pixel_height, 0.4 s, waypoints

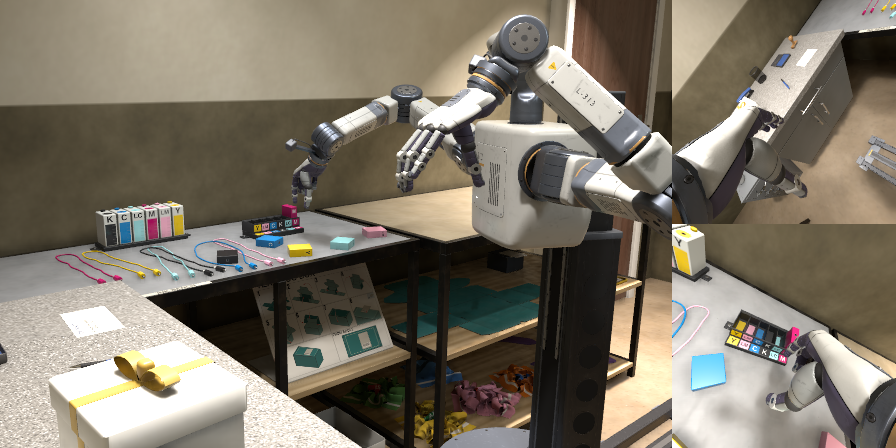R -104 344 1825, -10 99 -5, -46 -1 89, 44, tips 15 6 125, 15 87 125, 6 44 74, -10 40 66, -22 39 60. L 157 143 928, 0 100 0, 98 0 19, 96, tips 15 12 123, 21 -106 124, 4 -106 125, -13 -107 122, -28 -104 102. Base. Camera 458, 0 22 98, 100 0 0

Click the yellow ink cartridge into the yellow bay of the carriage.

R315224078496529508501t500500500i500500500m500500499r500500500l501501499 L440180315 B500500500
